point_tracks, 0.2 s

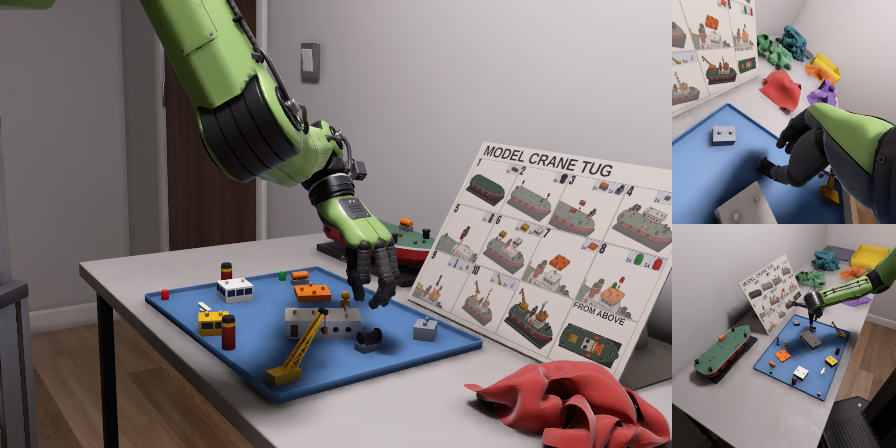R 46 98 1025, 2 98 19, 60 14 -79, 26, tips 15 26 124, 24 67 125, 6 68 125, -10 40 66. Base. Camera 397, 2 -98 -22
0: (367.3, 208.0, 1.002)
1: (357.6, 290.0, 1.043)
2: (378.9, 297.1, 1.006)
3: (0.015, 0.026, 0.124)
4: (0.024, 0.067, 0.125)
5: (0.006, 0.068, 0.125)
6: (-0.010, 0.040, 0.066)
base: (0.000, 0.000, 0.000)

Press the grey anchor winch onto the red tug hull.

0: (366.9, 207.8, 0.999)
1: (357.3, 290.0, 1.040)
2: (378.7, 297.2, 1.003)
3: (0.015, 0.027, 0.124)
6: (-0.010, 0.040, 0.065)
